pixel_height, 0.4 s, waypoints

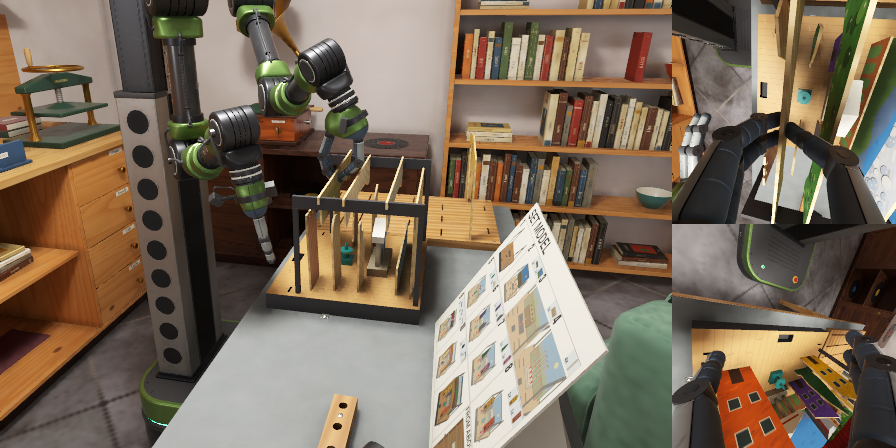R -148 403 978, 11 83 55, -18 -53 83, 126, tips 0 -75 145, 12 74 146, -12 74 146. L 3 310 1045, -16 99 5, 96 17 -20, 0, tips 0 7 144, 12 -7 146, -12 -7 146. Base. Camera 529, 0 38 93, 100 0 0

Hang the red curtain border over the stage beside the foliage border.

R265226126500500500500i500500500m500500500 L336177212t500476486i500522488m500523487 B500500500
